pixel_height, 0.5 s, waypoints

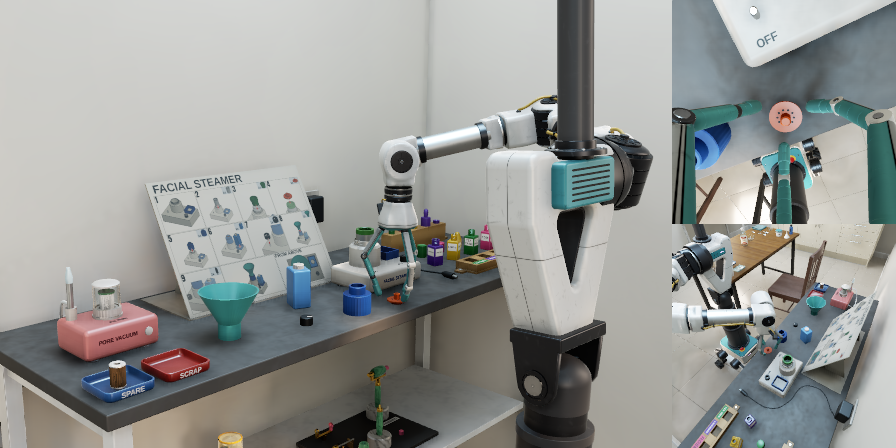R 133 507 1655, 0 100 0, 99 0 -14, 60, tips 0 -36 199, 31 18 199, -32 19 199. Camera 533, 0 21 98, 100 0 0

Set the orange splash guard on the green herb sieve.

R395296013500502500484t500508500i492495500m508495500
